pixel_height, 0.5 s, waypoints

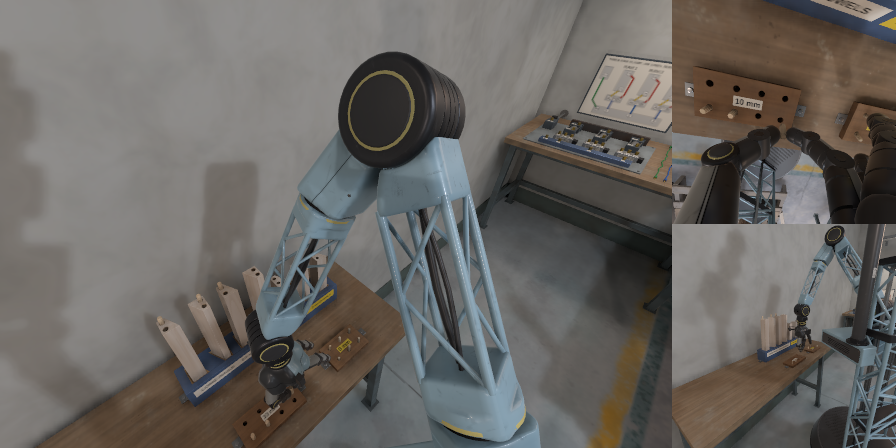R -115 820 339, 5 100 6, 60 -8 79, 6, tips 0 -17 176, 30 111 167, 0 13 178, -30 110 167. Base. Camera 908, 0 64 77, 100 0 0

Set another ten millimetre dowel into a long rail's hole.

R270335217499500500494t500502499i500501500m500496498r500501500 B499500500
